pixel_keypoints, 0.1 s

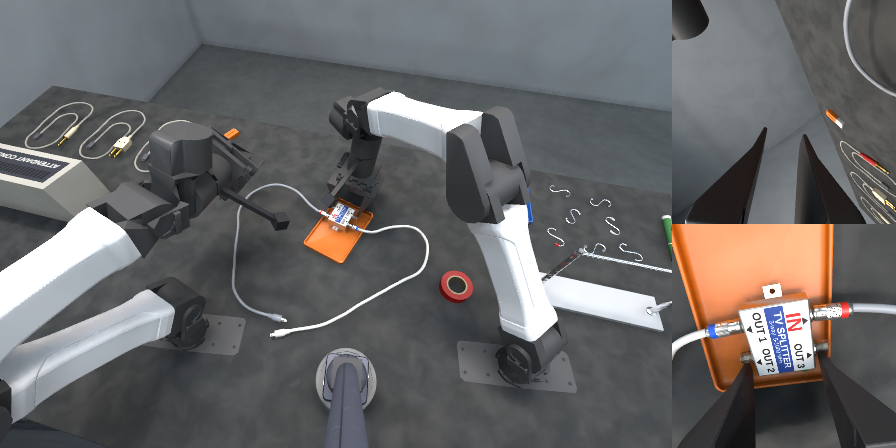R 26 -37 763, -10 56 82, -91 -38 15, 57. L -151 -109 618, 13 -54 83, -67 57 48, 30. Camera 633, 0 -56 -83

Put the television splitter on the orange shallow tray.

R518421498524483499496466497 L394457500412425500427399500
